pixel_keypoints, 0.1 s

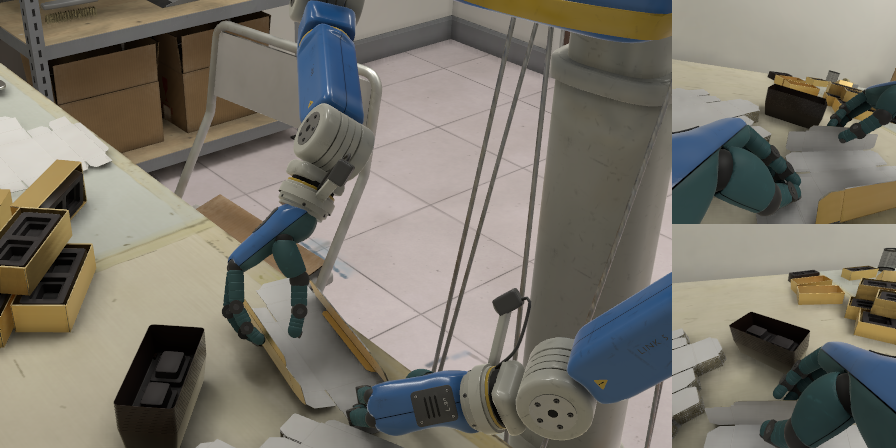R -67 116 1093, 20 97 -13, -98 20 0, 26, tips 15 26 125, 21 67 125, 4 68 126. L 36 181 1048, -36 12 93, 90 -21 38, 0, tips 15 -41 124, 21 -51 125, 5 -48 124. Camera 700, 0 -87 -50

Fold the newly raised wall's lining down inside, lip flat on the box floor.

R441470502480622503443634503t500500500i500499500m500499500 L584765502542755502526763502t500496499i500503499m500499502
